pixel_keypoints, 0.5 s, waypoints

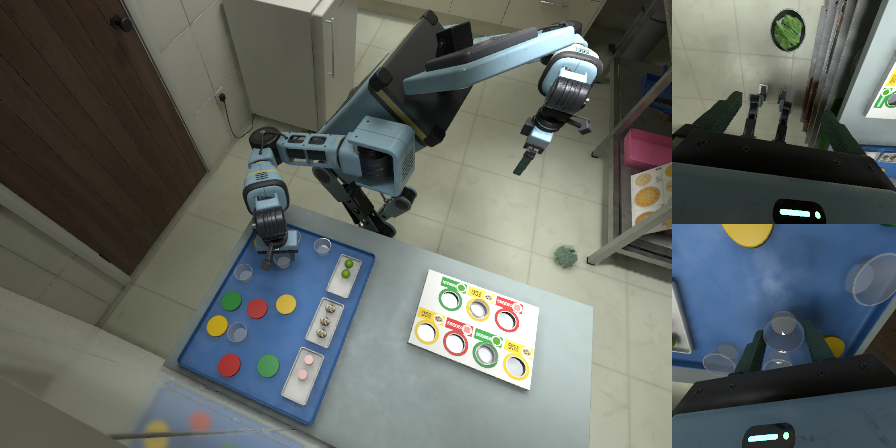R -162 99 1044, 0 50 87, -100 4 -3, 52. L 530 -190 981, 1 50 86, -51 74 -43, 110. Base. Camera 1009, 0 -50 -86

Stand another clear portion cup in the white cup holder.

R471532435484559441462561442 L708350500
